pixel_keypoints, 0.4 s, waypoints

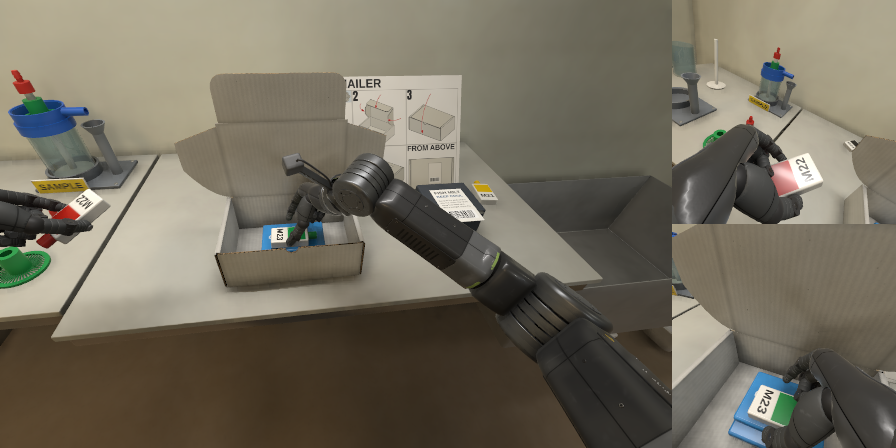R -90 5 608, -53 69 50, -14 -65 75, 40, tips 15 9 125, 15 84 126, 6 43 74, -10 40 65, -21 40 59. L -369 -10 421, 46 6 89, 80 41 -44, 27, tips 15 -18 125, 15 -76 125, 6 -43 73, -10 -41 64, -21 -40 59. Base. Head -8 31. Camera 468, 3 -76 -65

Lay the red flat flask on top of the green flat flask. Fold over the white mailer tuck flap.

R485435502456516505455489498t500499500i500500500m500500500r500500500l500500500 L117473500243496502230479497t499498500i500504500m500500500r500500500l500500500 B500500500 E500500
